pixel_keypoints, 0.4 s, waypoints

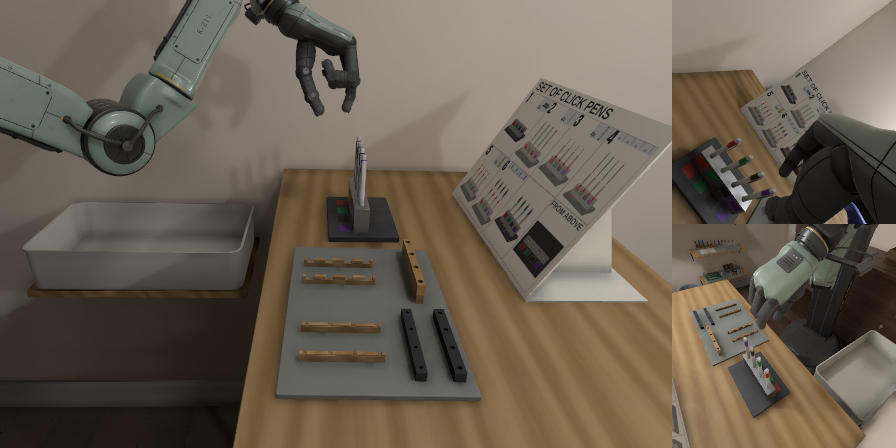R -6 -211 834, 12 98 18, 97 -15 18, 16, tips 20 31 149, 20 81 150, 8 52 89, -13 48 79. Camera 1225, 3 -90 -43

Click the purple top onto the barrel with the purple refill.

R485206502481314501504311502t500500500i500500500m499500500r500500500
